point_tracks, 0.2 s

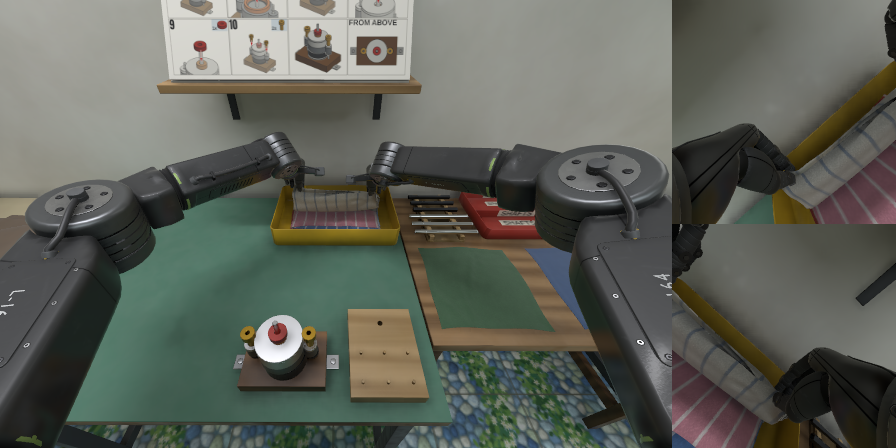R 96 -87 695, 0 61 79, 0 -79 61, 0, tips 14 38 102, 17 50 105, 4 49 105, -11 44 103, -23 46 92. L -98 -103 694, 0 61 79, -1 79 -61, 2, tips 11 -35 105, 16 -44 106, 3 -55 104, -11 -44 103, -23 -45 92. Base. Head 0 40. Camera 477, 0 -76 -65
0: (375.3, 155.8, 0.600)
1: (370.3, 194.1, 0.689)
2: (369.7, 188.9, 0.701)
3: (0.014, 0.038, 0.102)
4: (0.017, 0.050, 0.105)
5: (0.004, 0.049, 0.105)
6: (-0.011, 0.044, 0.103)
7: (-0.023, 0.046, 0.092)
10: (293.8, 148.8, 0.599)
11: (299.1, 188.5, 0.687)
12: (299.9, 182.9, 0.700)
13: (0.011, -0.035, 0.105)
14: (0.016, -0.044, 0.106)
15: (0.003, -0.055, 0.104)
16: (-0.011, -0.044, 0.103)
17: (-0.023, -0.045, 0.092)
base: (0.000, 0.000, 0.000)
head: (0.000, 0.699)

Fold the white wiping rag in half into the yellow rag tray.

0: (375.8, 144.1, 0.593)
1: (370.5, 183.6, 0.684)
2: (369.9, 178.5, 0.696)
3: (0.014, 0.050, 0.096)
4: (0.017, 0.039, 0.102)
5: (0.003, 0.044, 0.102)
6: (-0.011, 0.045, 0.103)
10: (293.1, 135.8, 0.587)
11: (298.8, 176.8, 0.678)
12: (299.4, 171.6, 0.690)
13: (0.015, -0.057, 0.095)
14: (0.016, -0.029, 0.100)
15: (0.003, -0.055, 0.103)
17: (-0.024, -0.046, 0.092)
head: (-0.002, 0.699)
